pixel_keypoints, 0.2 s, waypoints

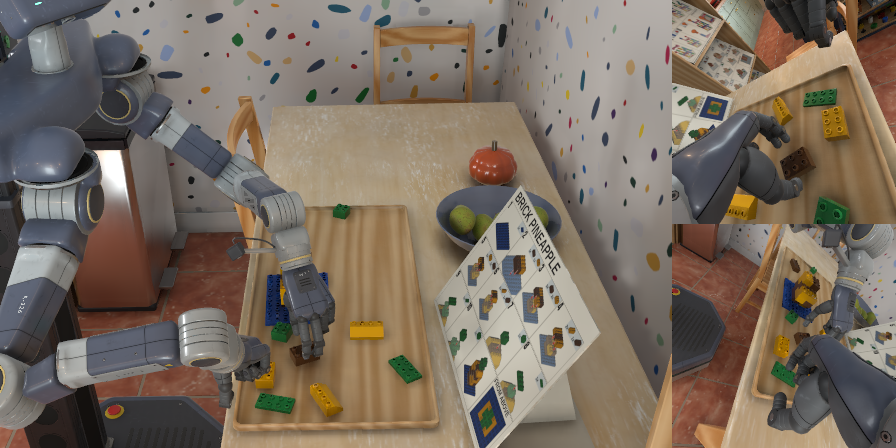R -160 268 1271, 2 85 53, 25 -52 82, 20, tips 17 23 106, 17 72 107, 6 43 74, -10 40 66, -22 39 59. L -59 211 1431, 2 84 54, -40 -48 78, 51, tips 15 -14 124, 24 -79 125, 6 -80 125, -10 -40 66, -22 -39 60. Base. Camera 1734, -2 -84 -54

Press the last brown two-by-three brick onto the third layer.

R394660500397756502405734499t500501500i500500500m500500500r500500500l500500500 L464606508461668505473699511t500496500i500505500m500505500r500500500l500500500 B500500500
